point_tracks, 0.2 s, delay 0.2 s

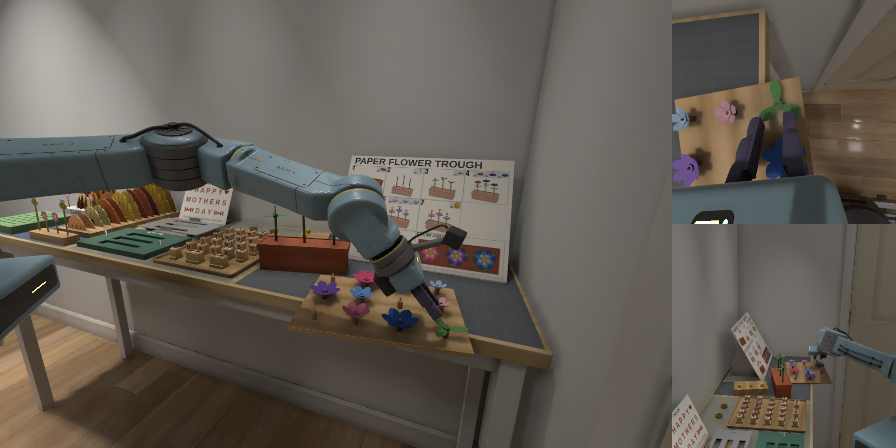R 148 130 466, 61 79 9, -19 26 -95, 23. Camera 1084, 2 -97 -26
0: (385.1, 246.6, 0.455)
1: (430.4, 300.7, 0.486)
2: (433.5, 315.3, 0.446)

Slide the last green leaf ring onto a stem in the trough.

0: (396.0, 251.5, 0.453)
1: (440.6, 304.8, 0.486)
2: (445.1, 321.2, 0.442)
